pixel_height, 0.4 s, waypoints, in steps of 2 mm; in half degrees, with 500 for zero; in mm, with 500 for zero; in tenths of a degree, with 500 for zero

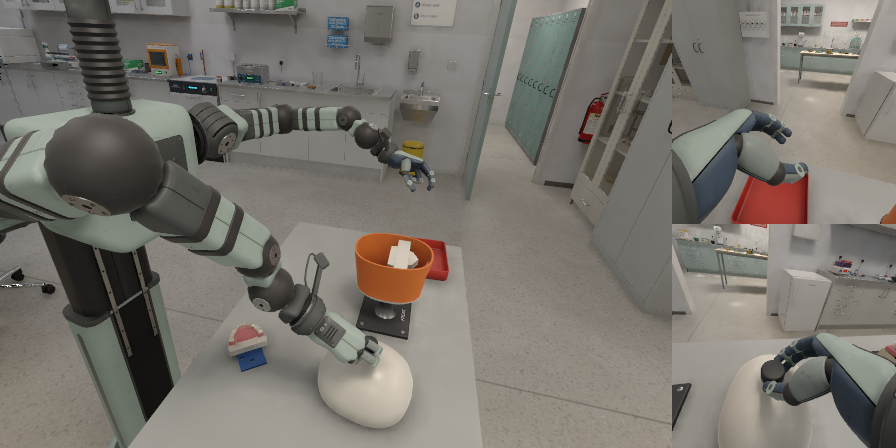R 71 476 443, 49 76 42, 66 0 -75, 24, tips 13 21 104, 21 58 105, 5 56 105, -8 36 46. L 238 345 868, 29 64 -71, -93 1 -37, 39, tips 13 -13 104, 20 -65 105, 5 -65 105, -8 -34 56. Base. Camera 1448, 2 47 88, 100 -4 0

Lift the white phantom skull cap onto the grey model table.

R365346486500500501502t500498500i500501500m500501500r500499501 L421186551500500500501t500501500i500500500m500499500r500500501 B500500500
